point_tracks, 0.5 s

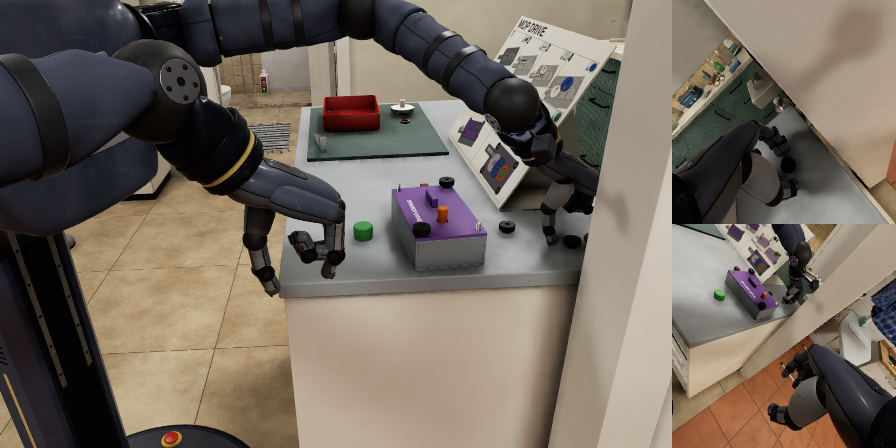R -34 49 528, 4 89 45, 90 -23 36, 27, tips 15 17 124, 15 75 125, 6 43 74, -10 41 66, -21 39 59. L 349 19 795, 4 89 45, -100 1 8, 40, tips 15 -19 124, 24 -75 125, 6 -74 125, -10 -40 66, -21 -39 59. Base. Camera 1286, -4 -89 -45
0: (290.2, 156.9, 0.474)
1: (277.8, 279.4, 0.519)
2: (322.0, 266.9, 0.537)
3: (0.015, 0.017, 0.124)
4: (0.015, 0.075, 0.125)
5: (0.006, 0.043, 0.074)
6: (-0.010, 0.041, 0.066)
7: (-0.021, 0.039, 0.059)
10: (584.9, 159.1, 0.741)
11: (550.6, 236.2, 0.798)
12: (592.7, 235.8, 0.793)
13: (0.015, -0.019, 0.124)
14: (0.024, -0.075, 0.125)
15: (0.006, -0.074, 0.125)
16: (-0.010, -0.040, 0.066)
17: (-0.021, -0.039, 0.059)
base: (0.000, 0.000, 0.000)

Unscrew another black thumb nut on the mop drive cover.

0: (290.2, 156.8, 0.474)
1: (277.8, 279.3, 0.520)
2: (321.9, 266.8, 0.537)
3: (0.015, 0.018, 0.124)
5: (0.006, 0.043, 0.073)
7: (-0.021, 0.038, 0.059)
10: (586.3, 127.5, 0.719)
11: (550.5, 207.8, 0.779)
12: (595.0, 209.8, 0.767)
15: (0.006, -0.075, 0.125)
17: (-0.021, -0.039, 0.060)
